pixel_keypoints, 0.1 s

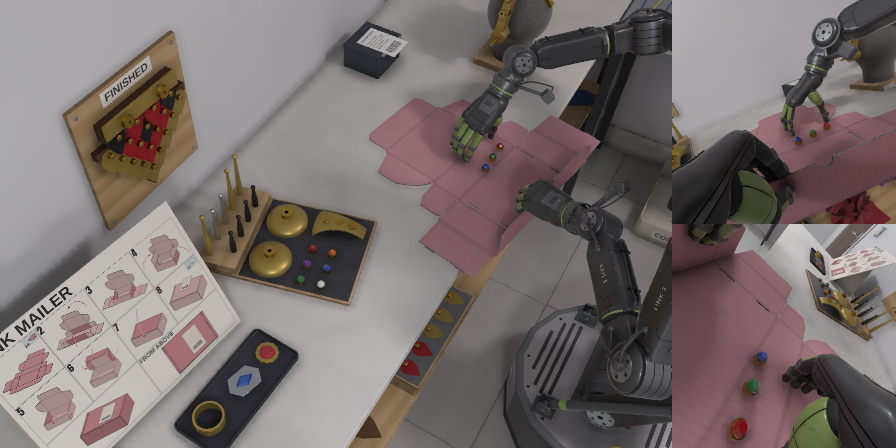R 345 -190 1761, -6 58 81, -70 56 -45, 88, tips 15 -5 124, 21 98 125, 4 99 125, -12 99 122, -28 99 105. L 439 -47 1587, 1 16 99, 70 70 -12, 0, tips 17 -45 121, 20 -56 125, 4 -56 124, -13 -54 122, -27 -56 109. Base. Camera 1262, 0 -63 -77

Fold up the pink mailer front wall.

R644330500646364501619402498t500500500i500500500m500500500r500500500l500500500 L713450502701471502695462502t502481491i500517493m500501500r500503499l500502500 B500500500
